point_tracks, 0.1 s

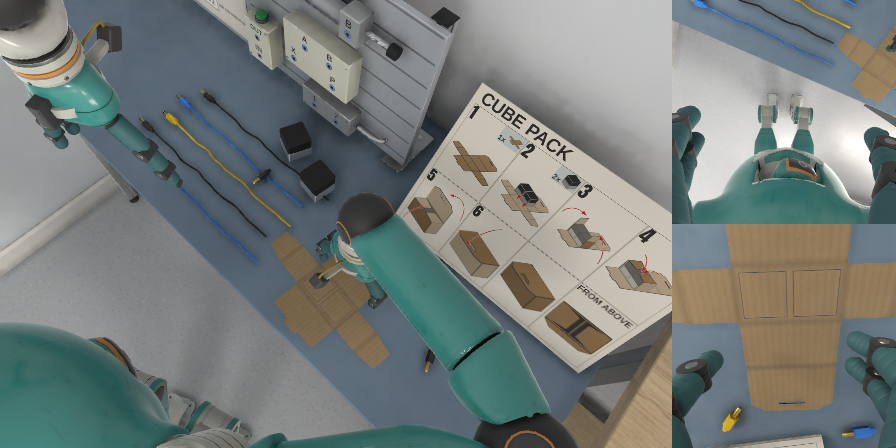R 25 90 779, -5 40 91, -65 -71 27, 99, tips 0 -59 145, 12 57 146, -12 58 146. L -261 -83 540, -5 41 91, 92 38 -12, 126, tips 0 75 145, 12 -74 147, -12 -74 147. Camera 798, 5 -41 -91
0: (356.3, 251.3, 0.670)
1: (373.0, 301.6, 0.763)
2: (327.3, 250.1, 0.796)
3: (0.000, -0.059, 0.145)
4: (0.012, 0.057, 0.146)
5: (-0.012, 0.058, 0.146)
10: (65.9, 83.2, 0.430)
11: (168.9, 175.6, 0.530)
12: (63.8, 131.3, 0.549)
13: (0.000, 0.075, 0.145)
14: (0.012, -0.074, 0.147)
15: (-0.012, -0.074, 0.147)

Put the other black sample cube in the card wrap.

0: (357.1, 248.2, 0.659)
1: (373.8, 299.7, 0.752)
2: (327.6, 247.7, 0.785)
10: (66.3, 83.1, 0.431)
11: (169.1, 175.5, 0.531)
12: (64.1, 131.2, 0.549)
